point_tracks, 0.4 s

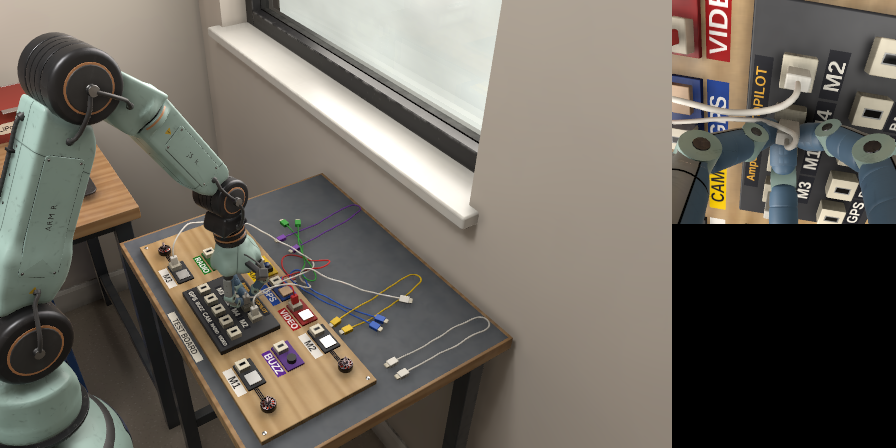R -183 144 1262, 8 79 61, -98 19 -11, 2, tips 0 -11 147, 9 11 145, -2 1 141. Base. Camera 934, 0 -79 -61
0: (233.0, 249.5, 1.189)
1: (249.4, 293.9, 1.264)
2: (238.5, 296.1, 1.261)
3: (0.000, -0.011, 0.147)
4: (0.009, 0.011, 0.145)
5: (-0.002, 0.001, 0.141)
base: (0.000, 0.000, 0.000)

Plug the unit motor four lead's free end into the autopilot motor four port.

0: (240.8, 249.8, 1.200)
1: (249.5, 297.0, 1.269)
2: (239.5, 298.2, 1.266)
3: (0.000, 0.003, 0.139)
4: (-0.005, -0.003, 0.136)
5: (0.006, -0.004, 0.136)
